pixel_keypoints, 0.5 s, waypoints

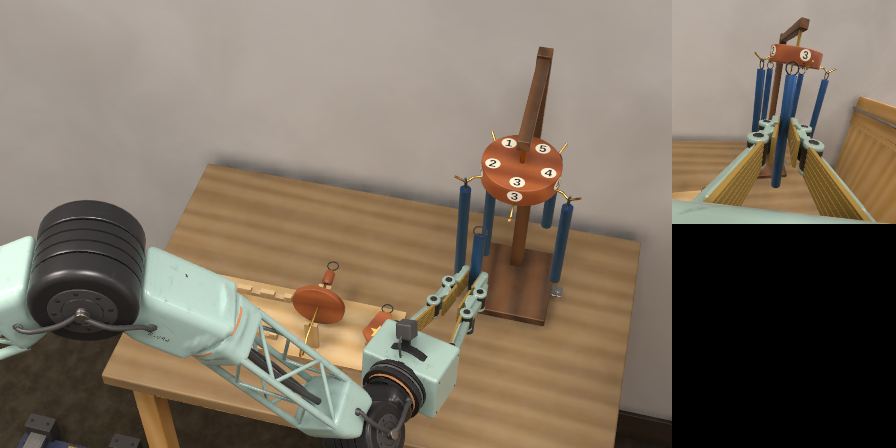R 207 95 1732, 50 -55 67, 86 33 -38, 16. Camera 2414, -3 -67 -74

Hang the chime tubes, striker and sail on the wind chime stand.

R627653500654568492666576495
